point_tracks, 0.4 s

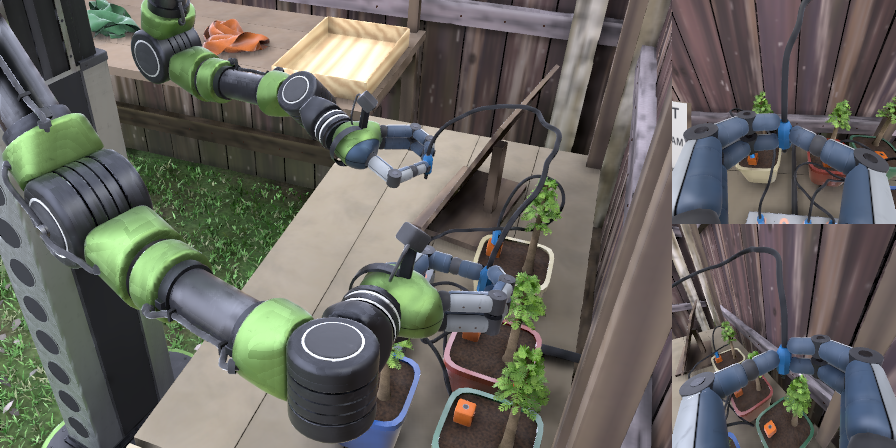R 160 53 689, 88 -17 45, 48 44 -76, 7, tips 0 -13 127, 12 12 130, -12 11 131. L 143 -89 1002, 95 28 -16, -31 64 -70, 8, tips 0 13 128, 12 -12 130, -12 -11 130. Base. Camera 831, 0 -80 -60
0: (392.8, 300.9, 0.635)
1: (483.0, 268.0, 0.699)
2: (500.4, 281.3, 0.679)
3: (0.000, -0.013, 0.127)
4: (0.012, 0.012, 0.130)
5: (-0.012, 0.011, 0.131)
10: (354.6, 141.6, 1.021)
11: (429.6, 168.3, 0.992)
12: (433.5, 157.5, 1.011)
13: (0.000, 0.013, 0.128)
14: (0.012, -0.012, 0.130)
15: (-0.012, -0.011, 0.130)
base: (0.000, 0.000, 0.000)

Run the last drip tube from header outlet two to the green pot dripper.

0: (392.1, 299.7, 0.636)
1: (485.1, 269.3, 0.697)
2: (497.8, 279.2, 0.681)
3: (0.000, -0.005, 0.123)
4: (0.012, 0.005, 0.127)
5: (-0.012, 0.003, 0.127)
10: (354.2, 141.7, 1.020)
11: (429.8, 166.6, 0.993)
12: (432.6, 158.8, 1.007)
13: (0.000, 0.007, 0.126)
14: (0.012, -0.005, 0.126)
15: (-0.012, -0.003, 0.126)
